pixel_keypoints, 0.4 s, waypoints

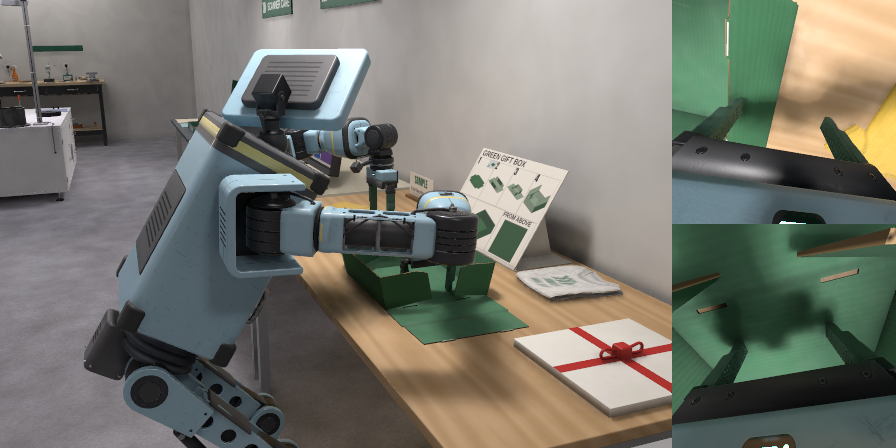R 222 159 1589, -3 92 40, -95 10 -30, 110. L 128 -36 1818, 2 97 23, -33 -21 92, 110. Base. Camera 1404, -1 -96 -27

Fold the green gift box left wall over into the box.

R593538503612599503565609503 L548419484539476487559491481 B501500500
